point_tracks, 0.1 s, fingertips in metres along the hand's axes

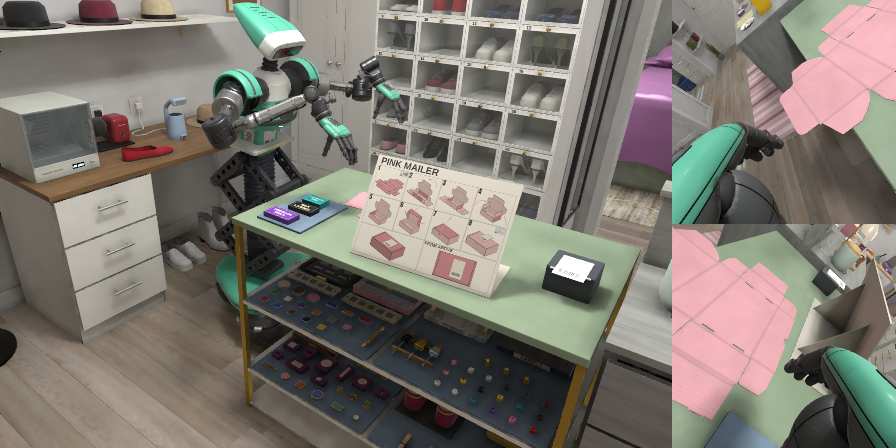R 12 -226 1731, -3 90 44, 85 25 -46, 96, tips 15 -12 123, 21 106 124, 4 106 125, -13 107 122, -28 104 102. L 210 -430 2088, -3 90 44, -85 -25 46, 96, tips 15 12 123, 21 -106 124, 4 -106 125, -13 -107 122, -28 -104 102. Base. Camera 1594, 3 -90 -44
0: (339.6, 120.5, 1.679)
1: (323.9, 152.5, 1.758)
2: (353.4, 159.1, 1.704)
3 thumb: (0.015, -0.012, 0.123)
4 index: (0.021, 0.106, 0.124)
5 middle: (0.004, 0.106, 0.125)
6 ring: (-0.013, 0.107, 0.122)
7 little: (-0.028, 0.104, 0.102)
10: (389.0, 87.0, 2.035)
11: (374.2, 114.8, 2.114)
12: (399.8, 119.3, 2.061)
13 thumb: (0.015, 0.012, 0.123)
14 index: (0.021, -0.106, 0.124)
15 middle: (0.004, -0.106, 0.125)
16 ring: (-0.013, -0.107, 0.122)
17 little: (-0.028, -0.104, 0.102)
base: (0.000, 0.000, 0.000)

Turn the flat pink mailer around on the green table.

0: (339.1, 120.7, 1.678)
1: (323.6, 152.6, 1.757)
2: (353.0, 159.2, 1.703)
10: (388.6, 86.9, 2.033)
11: (373.8, 114.7, 2.113)
12: (399.5, 119.1, 2.059)
base: (0.007, 0.031, 0.007)
